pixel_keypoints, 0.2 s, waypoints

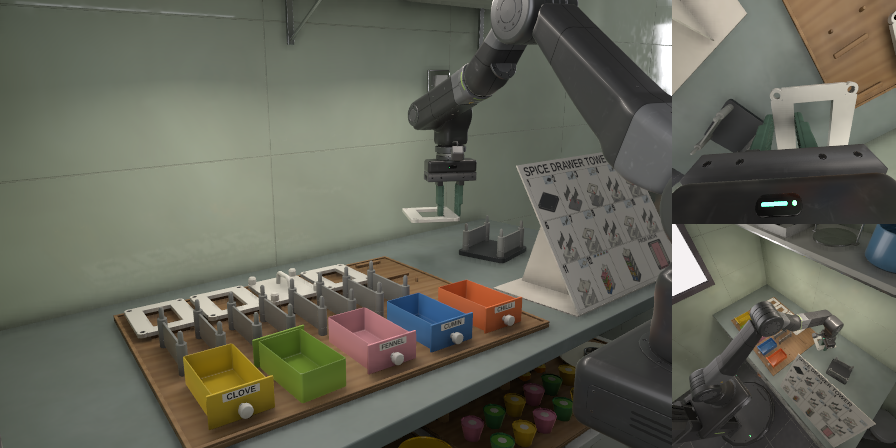R 264 -31 1258, 3 97 23, -100 4 -5, 29. Base. Camera 410, -3 -97 -24

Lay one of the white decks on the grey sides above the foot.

R625395507627470505619471509 B500500500
